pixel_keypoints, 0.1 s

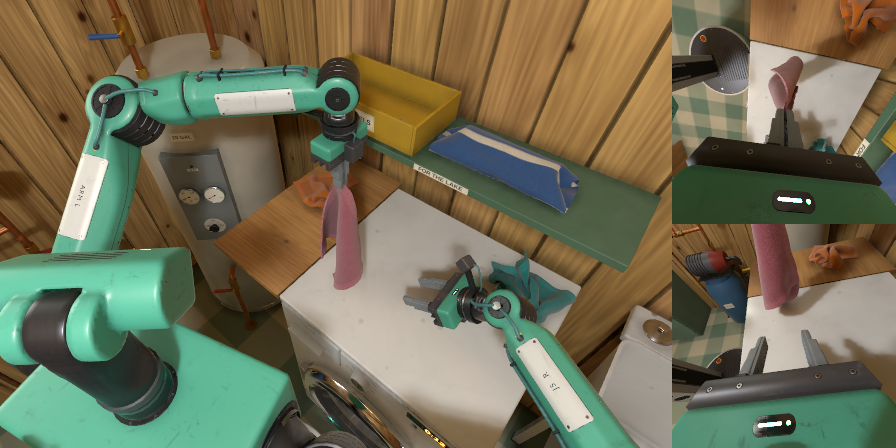R 178 148 843, -62 -4 78, 65 -58 49, 50. L 9 -88 786, 2 66 75, 66 -57 49, 2. Base. Camera 899, -3 -66 -75

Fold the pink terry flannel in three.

R627615500 L502361500506431498501438502 B500500500
